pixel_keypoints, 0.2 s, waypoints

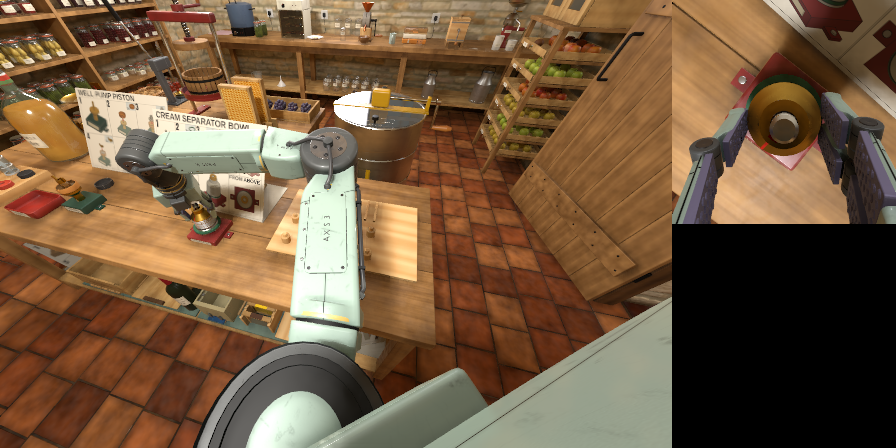R -399 -34 652, -13 41 90, 92 -29 26, 56. Base. Head -22 48. Camera 558, 0 -67 -74

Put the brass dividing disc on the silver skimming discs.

R342448501347488499379476503 B500500500 E501500
